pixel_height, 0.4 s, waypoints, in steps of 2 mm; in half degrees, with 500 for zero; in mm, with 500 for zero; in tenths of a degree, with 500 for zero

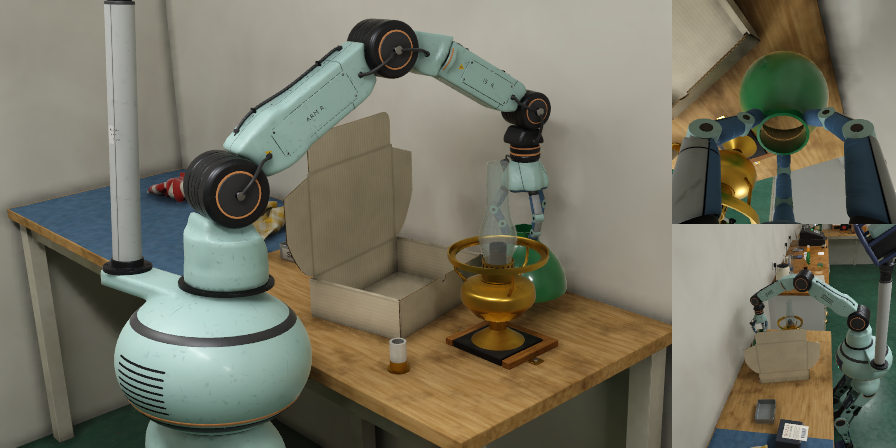R 350 647 1877, 0 100 0, 97 0 -25, 54, tips 0 -35 146, 29 17 146, -32 18 146. Base. Camera 1592, -2 31 95, 100 5 0

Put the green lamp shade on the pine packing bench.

R523247453500500500485t500512496i486493495m515490494 B500500500
